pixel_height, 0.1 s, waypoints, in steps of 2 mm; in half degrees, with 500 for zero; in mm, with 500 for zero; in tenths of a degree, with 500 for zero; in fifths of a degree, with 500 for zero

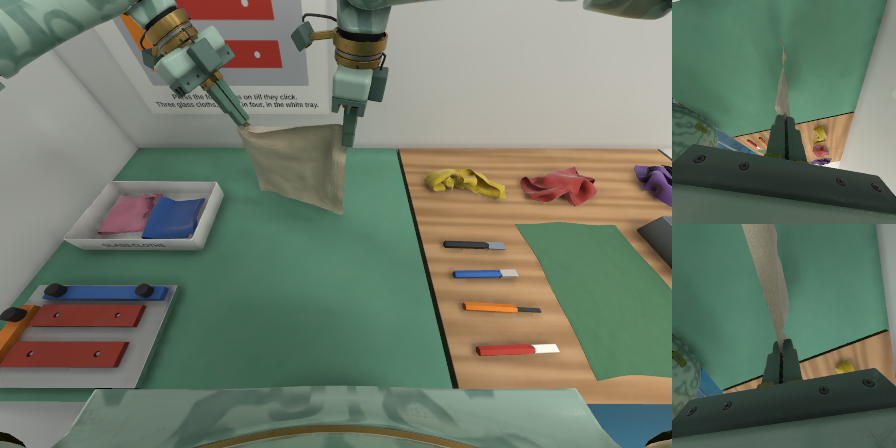R 23 243 362, -6 100 1, 20 0 98, 2. L -185 235 417, 44 89 -9, 49 -15 86, 2. Base. Head 0 55. Camera 1290, 0 82 57, 100 0 0

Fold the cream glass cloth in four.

R346146517500500500498 L241126519501501501502 B500500500 E499500
